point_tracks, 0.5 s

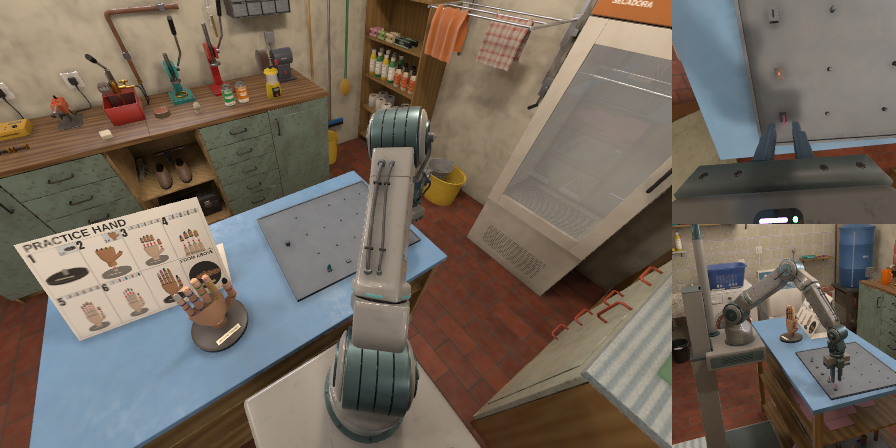R 238 7 956, 1 68 74, -50 -64 59, 22. Base. Camera 776, 0 -68 -74
0: (407.6, 200.4, 0.867)
1: (405.0, 228.8, 0.943)
2: (397.5, 221.3, 0.968)
base: (0.000, 0.000, 0.000)

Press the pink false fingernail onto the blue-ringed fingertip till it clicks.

0: (406.1, 207.3, 0.889)
1: (403.4, 234.6, 0.965)
2: (396.1, 227.0, 0.990)
